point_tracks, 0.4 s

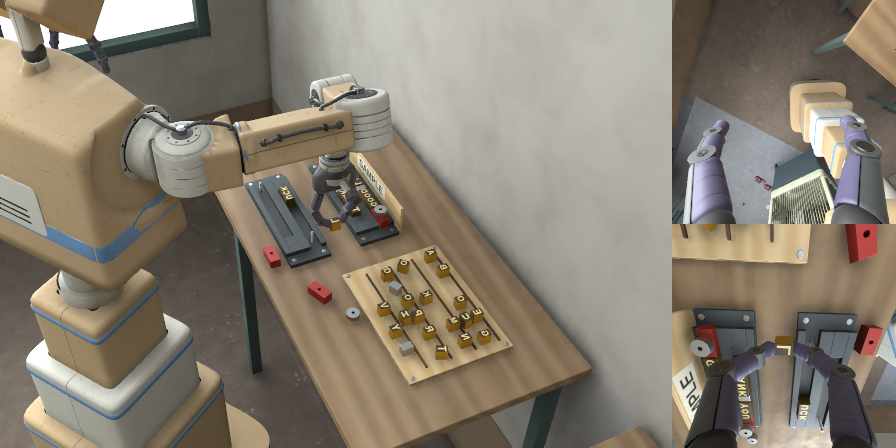R -3 -10 1745, 0 74 67, -92 27 -30, 16, tips 0 -17 145, 0 16 145. L -556 -361 1811, 0 74 68, 85 35 -38, 126, tips 0 75 146, 0 -74 147. Base. Camera 1239, 0 -73 -68
0: (333.5, 173.6, 1.664)
1: (341.6, 216.1, 1.750)
2: (325.6, 220.8, 1.739)
3: (0.000, -0.017, 0.145)
4: (0.000, 0.016, 0.145)
10: (66.2, 5.7, 1.730)
11: (103.5, 65.6, 1.784)
12: (53.8, 47.0, 1.839)
13: (0.000, 0.075, 0.146)
14: (0.000, -0.074, 0.147)
base: (0.000, 0.000, 0.000)

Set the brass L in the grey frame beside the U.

0: (300.9, 153.8, 1.718)
1: (307.1, 196.7, 1.802)
2: (297.7, 199.4, 1.796)
3: (0.000, -0.006, 0.141)
4: (0.000, -0.002, 0.138)
10: (66.0, 5.7, 1.731)
11: (103.3, 65.6, 1.784)
12: (53.5, 47.1, 1.840)
